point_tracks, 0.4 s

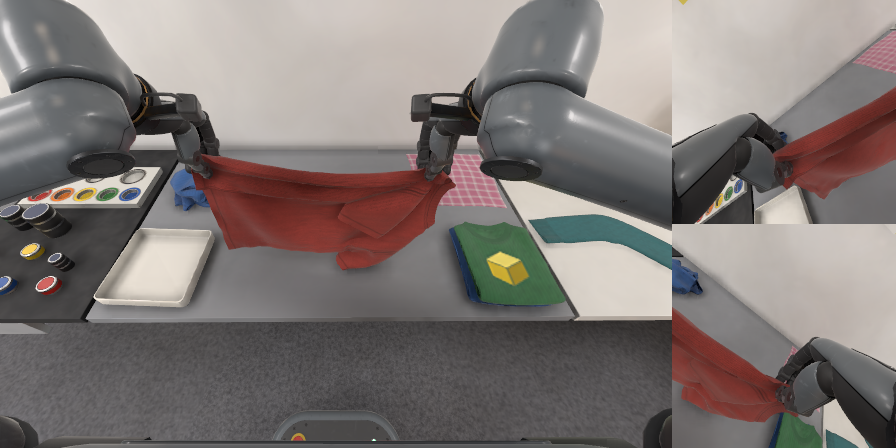R 152 -86 439, 0 66 75, 0 -75 66, 0, tips 16 42 122, 25 59 126, 6 58 126, -13 52 121. L -211 -89 439, 0 65 76, 0 76 -65, 0, tips 18 -43 121, 25 -59 124, 6 -58 124, -13 -53 121. Base. Head 0 50. Camera 1334, 0 -64 -77
0: (452.3, 95.2, 0.349)
1: (429.6, 174.0, 0.432)
2: (426.8, 166.3, 0.446)
3: (0.016, 0.042, 0.122)
4: (0.025, 0.059, 0.126)
5: (0.006, 0.058, 0.126)
6: (-0.013, 0.052, 0.121)
10: (171.5, 93.8, 0.348)
11: (203.5, 172.5, 0.433)
12: (207.4, 164.8, 0.446)
13: (0.018, -0.043, 0.121)
14: (0.025, -0.059, 0.124)
15: (0.006, -0.058, 0.124)
16: (-0.013, -0.053, 0.121)
base: (0.000, 0.000, 0.000)
head: (0.001, 0.872)

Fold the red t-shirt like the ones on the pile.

0: (437.0, 113.2, 0.402)
1: (420.2, 181.9, 0.482)
2: (417.8, 175.2, 0.496)
3: (0.021, 0.071, 0.106)
4: (0.023, 0.035, 0.115)
5: (0.006, 0.044, 0.119)
6: (-0.013, 0.050, 0.121)
10: (192.7, 111.6, 0.400)
11: (216.9, 180.2, 0.481)
12: (220.1, 173.4, 0.495)
13: (0.022, -0.069, 0.107)
14: (0.023, -0.040, 0.116)
15: (0.006, -0.048, 0.120)
